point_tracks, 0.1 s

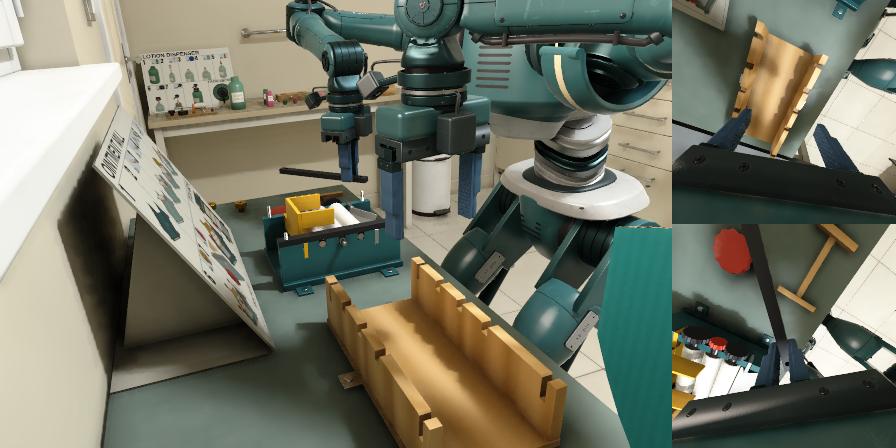R 26 -95 954, 6 92 39, 50 -36 79, 13. L 103 -9 538, 6 92 38, 87 -23 43, 87. Base. Camera 384, -6 -92 -38
0: (345.2, 109.4, 0.908)
1: (344.5, 175.4, 0.941)
2: (352.7, 170.5, 0.967)
10: (432.5, 101.5, 0.493)
11: (469.2, 204.1, 0.561)
12: (389.9, 226.7, 0.515)
base: (0.000, 0.000, 0.000)

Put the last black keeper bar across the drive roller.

0: (344.7, 104.4, 0.887)
1: (346.9, 171.2, 0.924)
2: (349.6, 168.0, 0.942)
10: (432.6, 101.3, 0.493)
11: (469.2, 203.9, 0.561)
12: (389.9, 226.5, 0.516)
